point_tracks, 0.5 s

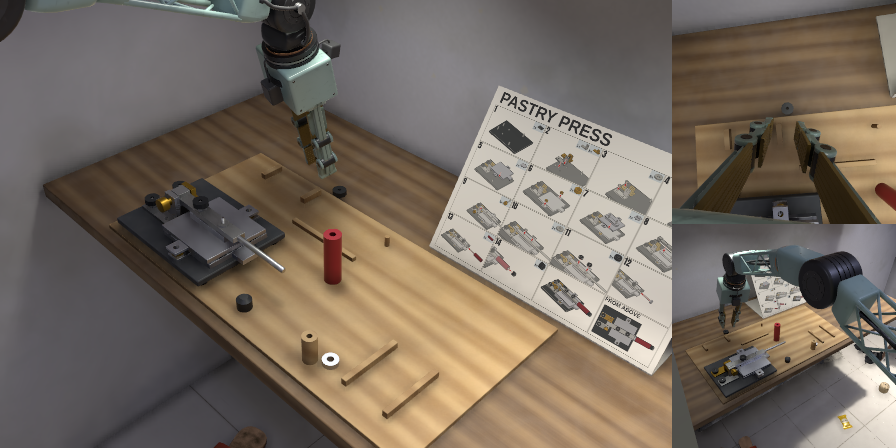R -31 -121 1398, 16 65 75, 51 59 -63, 37. Base. Camera 844, 0 -80 -60
0: (305.3, 107.4, 1.309)
1: (310.4, 148.8, 1.416)
2: (325.7, 165.6, 1.380)
base: (0.000, 0.000, 0.000)

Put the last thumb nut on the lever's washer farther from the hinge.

0: (321.7, 129.7, 1.351)
1: (324.6, 168.4, 1.458)
2: (348.1, 178.5, 1.429)
